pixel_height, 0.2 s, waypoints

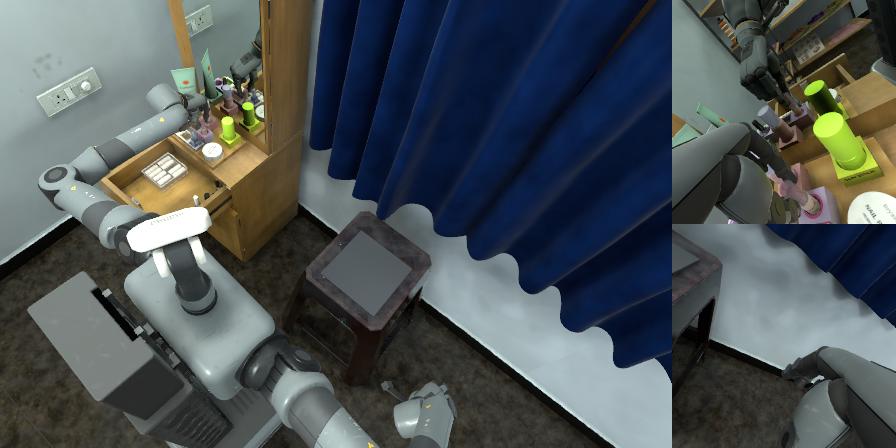R 366 1234 185, -1 100 0, 85 0 53, 96, tips 17 -13 122, 29 106 123, 6 107 125, -18 107 121. L -327 1117 1024, 2 100 7, -36 8 -93, 6, tips 16 -30 124, 25 -60 126, 6 -45 63, -14 -43 56. Base. Camera 1365, 10 86 50, 99 -11 0

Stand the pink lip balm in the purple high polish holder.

R418398132 L200119247500500500503t500501500i500498500m500500500r500500500 B500500500
